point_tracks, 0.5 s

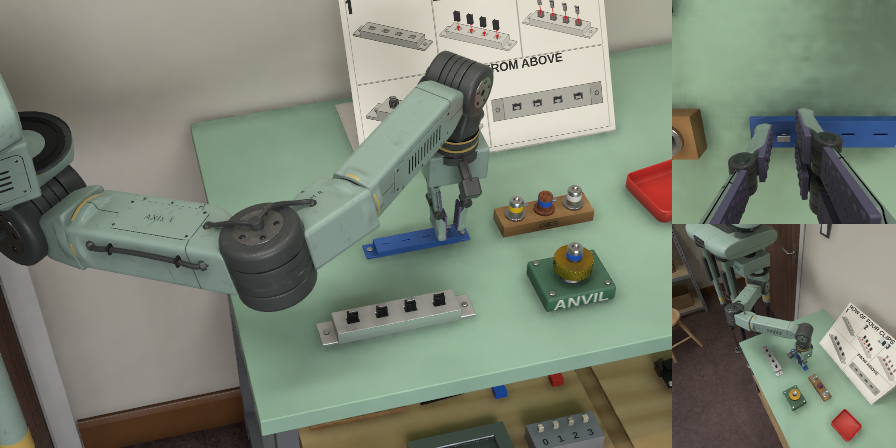R 161 -6 1600, 2 70 71, -97 18 -15, 18. Base. Camera 1121, -3 -74 -67
0: (452.5, 155.9, 1.514)
1: (460.9, 216.2, 1.602)
2: (435.2, 221.0, 1.597)
base: (0.000, 0.000, 0.000)

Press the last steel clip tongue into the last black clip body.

0: (452.2, 160.0, 1.519)
1: (460.7, 219.9, 1.607)
2: (435.0, 224.6, 1.602)
